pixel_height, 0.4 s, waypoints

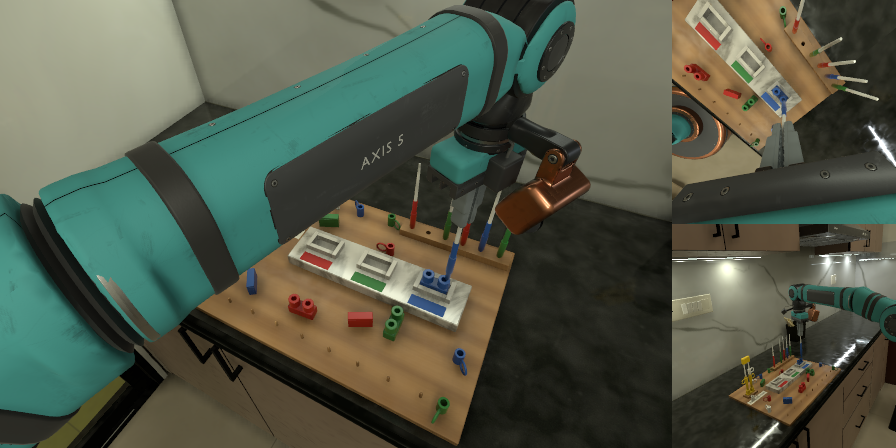R 146 368 358, 0 100 0, 84 0 54, 3. Camera 587, -4 72 69, 100 6 0

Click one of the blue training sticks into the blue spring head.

R461213219500500500497
